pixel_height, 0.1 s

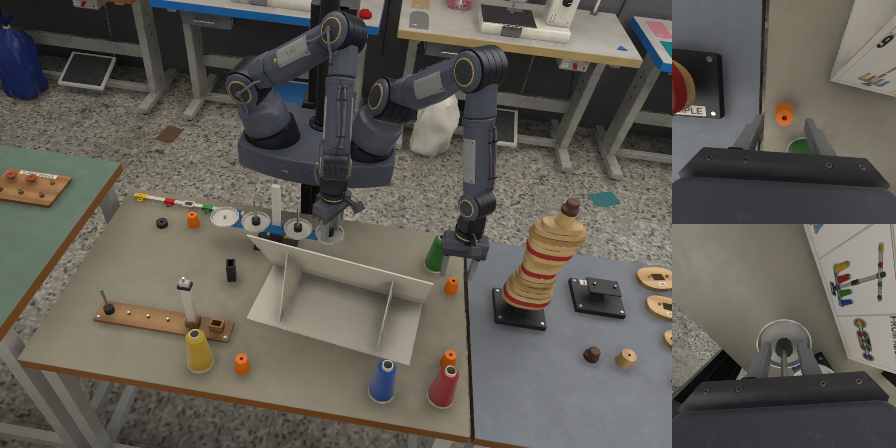R 48 1011 1007, 0 100 0, -62 0 -79, 36. L 385 1030 885, -2 99 -13, -99 0 15, 60. Base. Camera 1099, 4 70 71, 100 -6 0

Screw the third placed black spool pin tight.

R329229087500455500500 L455272069 B500500500
